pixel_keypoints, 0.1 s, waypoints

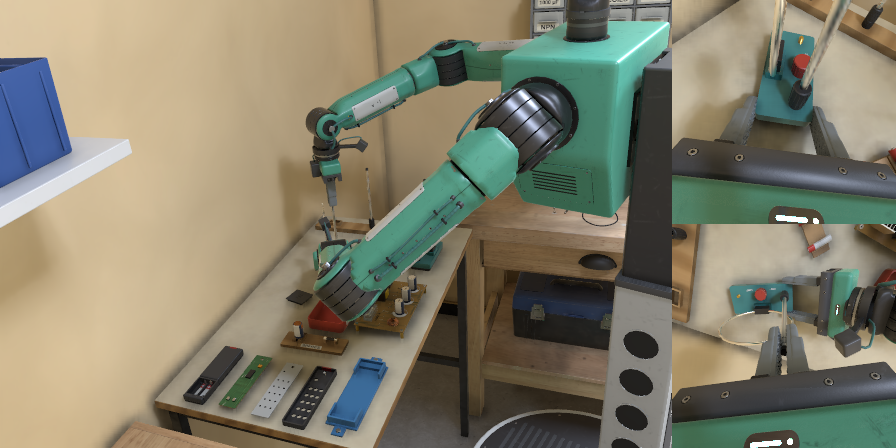R -10 -62 1652, 10 88 46, 19 43 -88, 7. L 0 103 1723, 1 14 99, 99 -12 1, 58. Base. Camera 887, -11 -89 -45

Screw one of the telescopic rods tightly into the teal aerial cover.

R490400500496462498495466503 L498550500512553500486557500 B500500500
